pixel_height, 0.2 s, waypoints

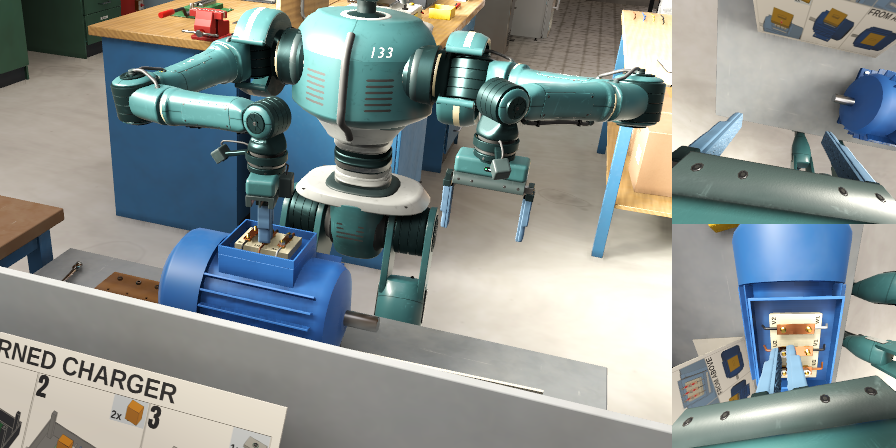R -91 593 1172, 0 100 0, 11 0 99, 9. L 265 525 1101, -1 100 0, -95 -1 31, 110. Base. Camera 850, 2 44 90, 100 -5 0

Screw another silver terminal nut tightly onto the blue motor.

R264232257500559500491 L481225325499500499500 B500500500
